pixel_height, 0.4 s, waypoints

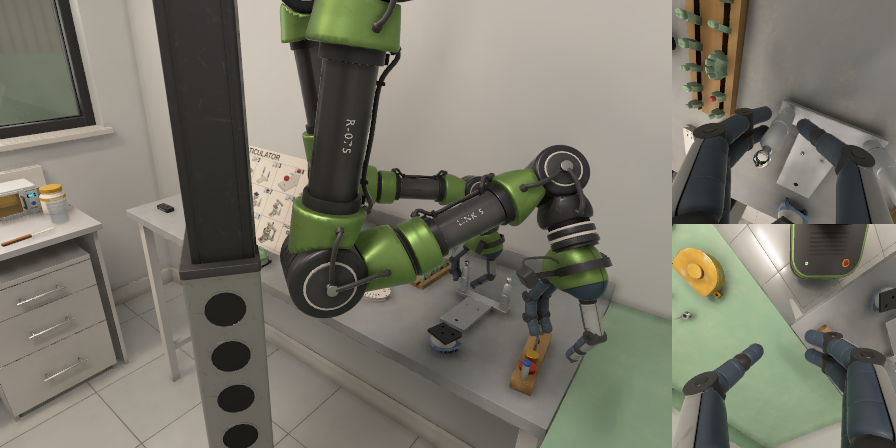R 325 417 519, 0 100 0, -32 0 95, 45, tips 0 -31 145, 12 30 147, -12 30 147. L 335 588 967, -22 97 14, 81 26 -53, 27, tips 0 23 146, 12 -21 146, -12 -22 146. Base. Camera 639, 0 41 91, 100 0 0

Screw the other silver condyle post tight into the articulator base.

R556337222500500500499t500500500i500500500m500500500 L465277051500499500492t500495500i500504500m500504500
